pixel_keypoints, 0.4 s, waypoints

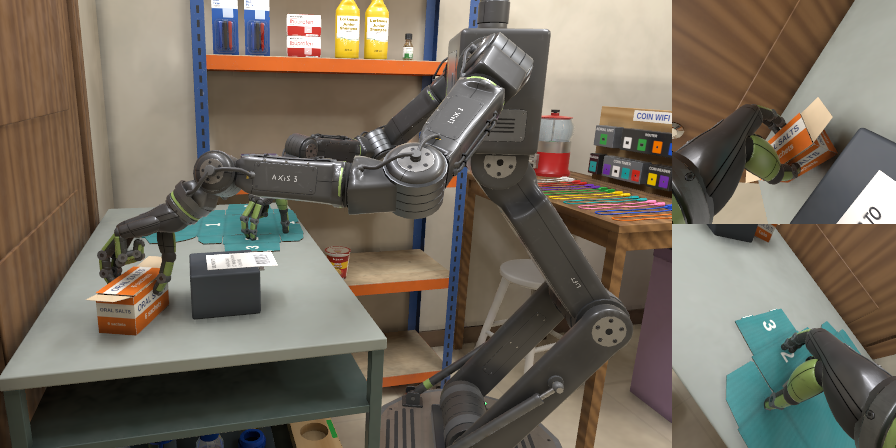R -164 18 1304, -3 97 26, -78 14 -61, 83, tips 14 -2 125, 23 94 126, 6 98 125, -10 40 64, -21 39 58. L -317 92 852, -20 98 6, 98 20 -6, 55, tips 16 -12 124, 23 -82 126, 6 -83 125, -10 -43 56, -22 -41 51. Base. Camera 372, 2 -97 -26

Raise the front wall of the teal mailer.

R432440500447509496419516506t501506501i500499500m500495500r500500496l501500497 L315476500326593500277577501t500505500i500495500m500495500r500501500l500500500 B500500500
